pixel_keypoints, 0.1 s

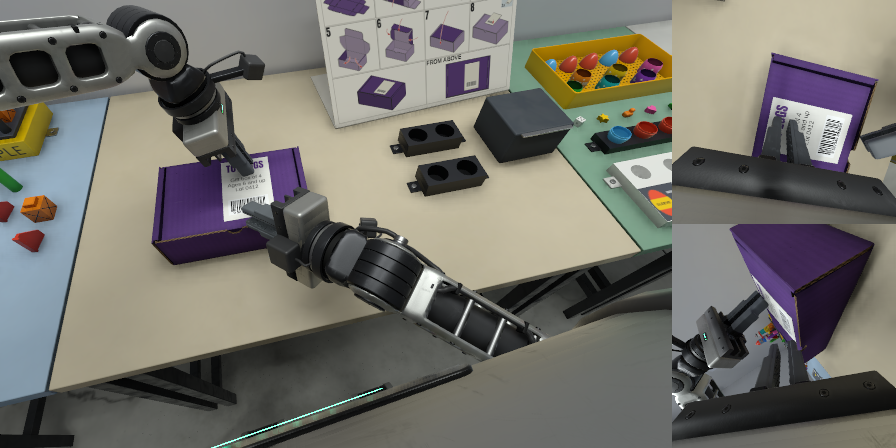R -112 -11 457, -77 -30 56, 9 82 57, 12. L -145 -95 525, 25 45 86, 21 84 -50, 9. Base. Head -17 57. Camera 477, 0 -54 -84

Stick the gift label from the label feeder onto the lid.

R513499491440433478448488508 L361321478408420479407395484 B500500500
